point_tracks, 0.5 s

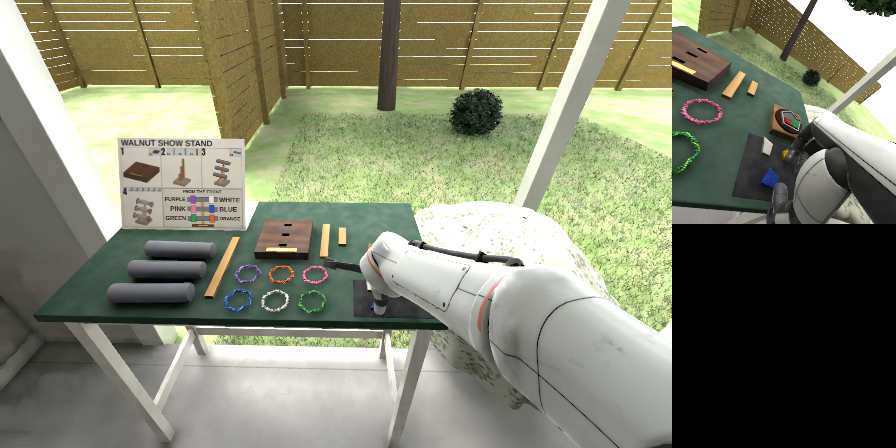R 117 183 751, 0 79 62, 36 -58 73, 19, tips 24 38 155, 24 95 156, 9 62 105, -14 57 94, -31 55 85. Base. Camera 618, 0 -82 -58
0: (388.1, 263.3, 0.676)
1: (380.9, 303.9, 0.736)
2: (384.7, 291.8, 0.765)
3: (0.024, 0.038, 0.155)
4: (0.024, 0.095, 0.156)
5: (0.009, 0.062, 0.105)
6: (-0.014, 0.057, 0.094)
7: (-0.031, 0.055, 0.085)
base: (0.000, 0.000, 0.000)

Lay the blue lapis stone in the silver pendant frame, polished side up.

0: (386.8, 264.2, 0.678)
1: (380.0, 306.4, 0.733)
2: (384.1, 294.7, 0.763)
5: (0.009, 0.062, 0.104)
7: (-0.030, 0.055, 0.085)
